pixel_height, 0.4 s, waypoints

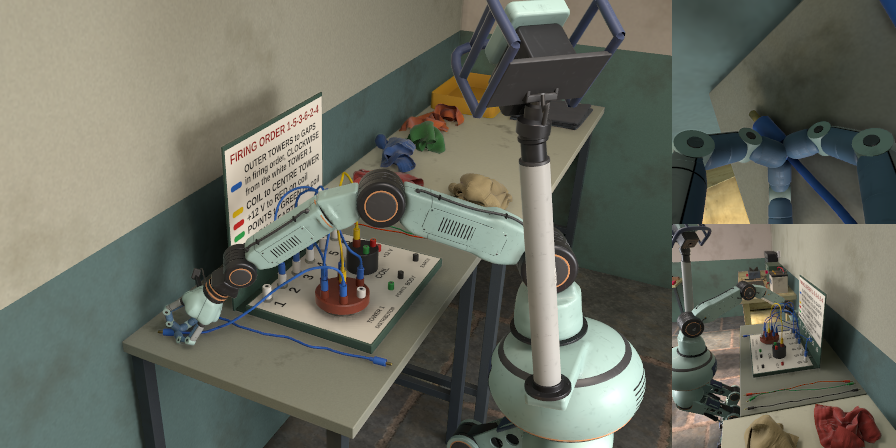R -368 1041 1430, -64 77 6, 77 64 -3, 3, tips 0 -7 127, 10 3 132, -11 2 132. Base. Camera 1048, 0 47 89, 100 0 0

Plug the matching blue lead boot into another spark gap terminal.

R175331009500500500497t500505499i482493486m518494486 B500500500
